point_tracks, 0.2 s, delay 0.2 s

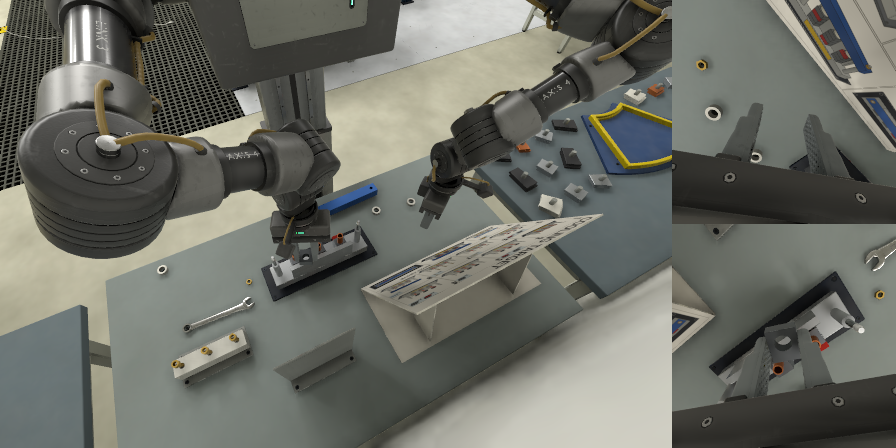R -65 67 655, 1 65 76, -100 3 -1, 27. L 233 -19 752, 1 53 85, -50 74 -46, 42. Base. Camera 741, -1 -53 -85
0: (299.2, 217.2, 0.564)
1: (315.8, 253.5, 0.655)
2: (294.1, 254.1, 0.655)
10: (441.9, 184.6, 0.650)
11: (423.5, 224.5, 0.737)
12: (432.4, 206.4, 0.766)
base: (0.000, 0.000, 0.000)

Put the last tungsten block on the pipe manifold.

0: (329.9, 189.9, 0.622)
1: (338.6, 225.9, 0.714)
2: (330.8, 228.8, 0.710)
10: (442.0, 184.3, 0.651)
11: (423.6, 224.3, 0.738)
12: (432.5, 206.3, 0.766)
